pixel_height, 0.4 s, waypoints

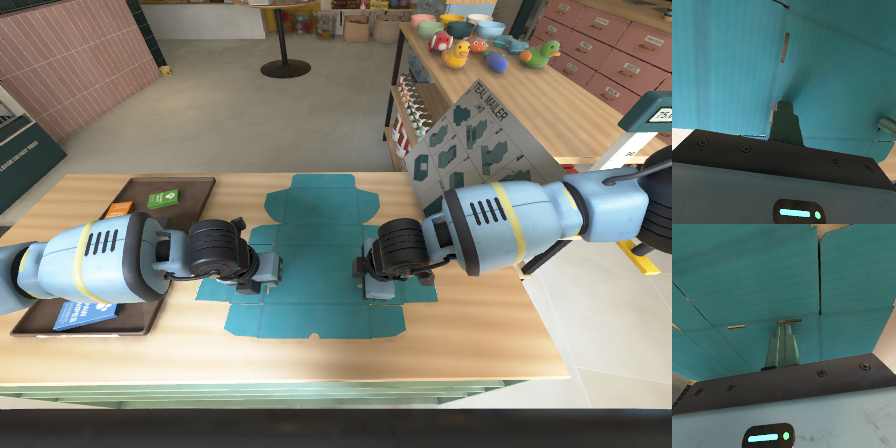R 58 520 261, -21 96 20, -3 19 -98, 0. L -144 520 262, 21 95 22, 98 -21 -2, 0. Base. Head 0 50. Camera 539, 0 77 64, 100 0 0

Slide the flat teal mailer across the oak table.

R371310013499500500500 L275312012498500499500 B500500500 E501500
